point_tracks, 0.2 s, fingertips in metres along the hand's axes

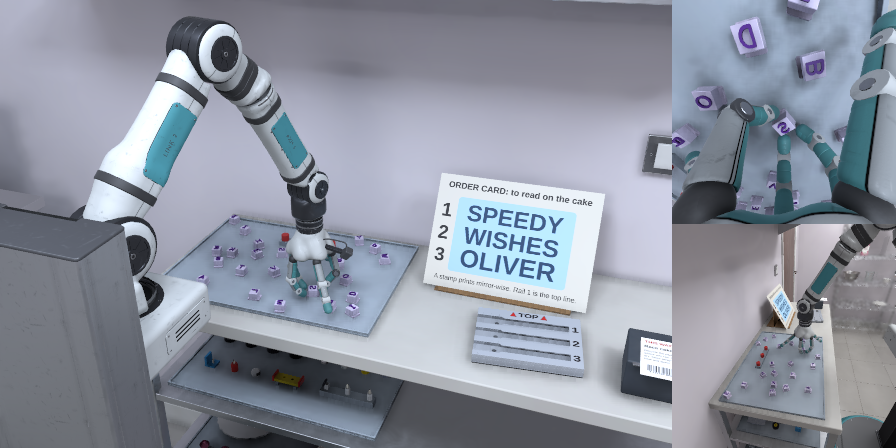R -54 143 1581, 2 90 44, -100 2 0, 31, tips 0 -23 147, 113 -37 129, 14 19 147, -14 19 147, -113 -37 129. Base. Camera 860, -2 -89 -45
0: (309.1, 239.4, 1.528)
1: (322.1, 286.1, 1.581)
2: (299.7, 286.6, 1.581)
3 thumb: (0.000, -0.023, 0.147)
4 index: (0.113, -0.037, 0.129)
5 middle: (0.014, 0.019, 0.147)
6 ring: (-0.014, 0.019, 0.147)
7 little: (-0.113, -0.037, 0.129)
base: (0.000, 0.000, 0.000)

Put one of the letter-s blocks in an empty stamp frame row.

0: (309.1, 240.7, 1.529)
1: (320.3, 287.3, 1.582)
2: (301.7, 287.7, 1.582)
3 thumb: (0.000, -0.019, 0.145)
4 index: (0.112, -0.037, 0.130)
5 middle: (0.011, 0.016, 0.145)
6 ring: (-0.011, 0.016, 0.146)
7 little: (-0.112, -0.037, 0.130)
